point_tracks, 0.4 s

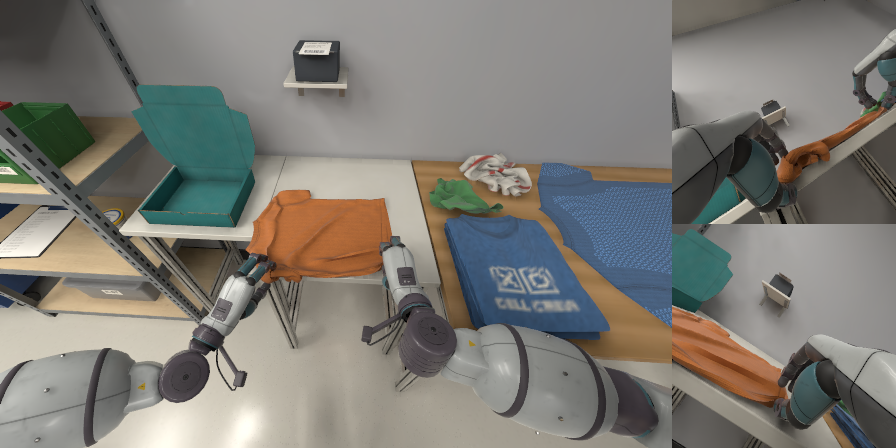R 133 99 657, 0 3 100, -1 -100 3, 20, tips 22 40 152, 30 80 154, 6 82 154. L -180 135 643, 31 -23 92, -20 93 30, 42, tips 22 -27 153, 30 -89 154, 6 -89 154. Base. Head 0 48. Camera 585, 0 -67 -74
0: (396.9, 267.3, 0.537)
1: (385.5, 268.1, 0.656)
2: (385.3, 252.8, 0.658)
3: (0.022, 0.040, 0.152)
4: (0.030, 0.080, 0.154)
5: (0.006, 0.082, 0.154)
10: (233.9, 299.1, 0.532)
11: (264.1, 285.4, 0.652)
12: (267.0, 264.6, 0.633)
13: (0.022, -0.027, 0.153)
14: (0.030, -0.089, 0.154)
15: (0.006, -0.089, 0.154)
base: (0.000, 0.000, 0.000)
head: (0.001, 0.839)

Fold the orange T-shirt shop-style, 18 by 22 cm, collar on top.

0: (396.8, 268.6, 0.538)
1: (385.4, 265.4, 0.657)
2: (385.3, 257.8, 0.658)
3: (0.024, 0.059, 0.146)
4: (0.030, 0.067, 0.150)
5: (0.006, 0.075, 0.152)
10: (234.0, 299.2, 0.533)
11: (264.5, 283.5, 0.651)
12: (266.8, 267.0, 0.636)
13: (0.021, -0.033, 0.153)
14: (0.030, -0.081, 0.155)
15: (0.006, -0.081, 0.154)
